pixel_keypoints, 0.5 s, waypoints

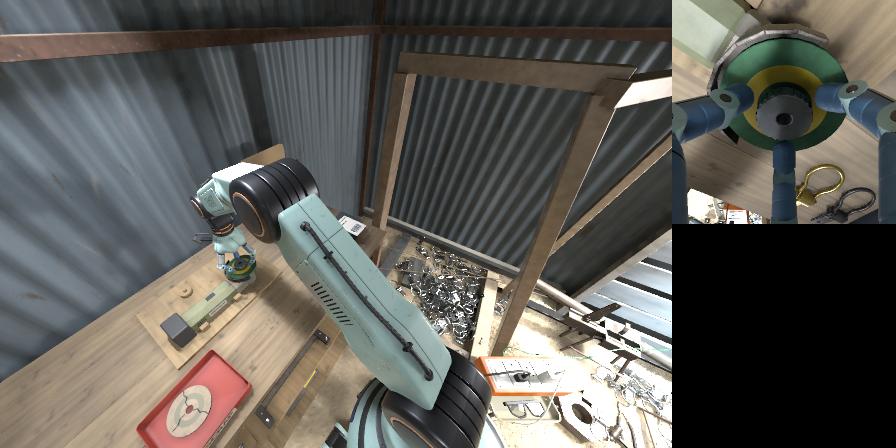R -326 129 755, 1 74 67, 45 -60 66, 48, tips 0 -32 147, 28 16 147, -28 16 147. Base. Camera 720, 0 -74 -67

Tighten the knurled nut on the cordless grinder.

R392518499408564504399546496t500499500i500500500m500500500
